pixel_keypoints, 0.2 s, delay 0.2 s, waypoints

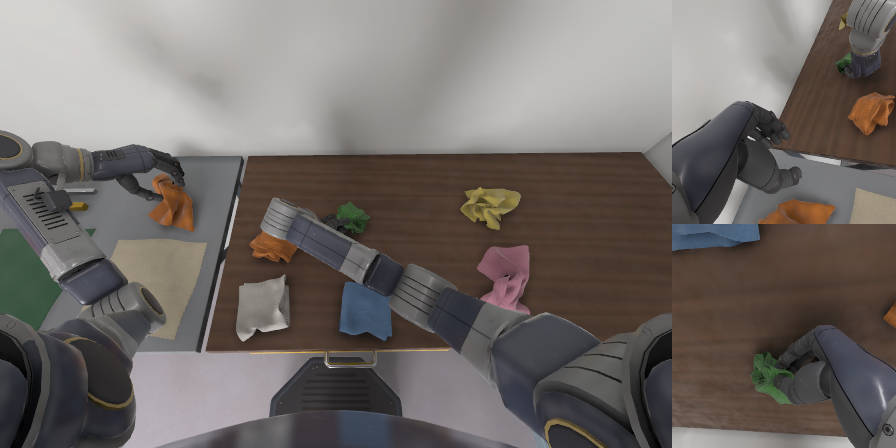R 25 -3 743, 72 -38 59, -22 67 71, 1, tips 15 41 123, 22 57 126, 4 57 125, -13 50 122, -28 52 109. L -371 -79 605, 19 39 90, -75 65 -12, 40, tips 15 -19 125, 21 -74 126, 4 -75 125, -12 -75 122, -28 -77 109. Base. Head 0 57. Camera 1471, 0 -54 -84

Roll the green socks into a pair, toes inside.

R473526496507497503506502495t506536479i498475488m501490496r500500500l500500500 L284395500322457501342434499t500500500i500500500m500501500r500499500l500499500 B499500500
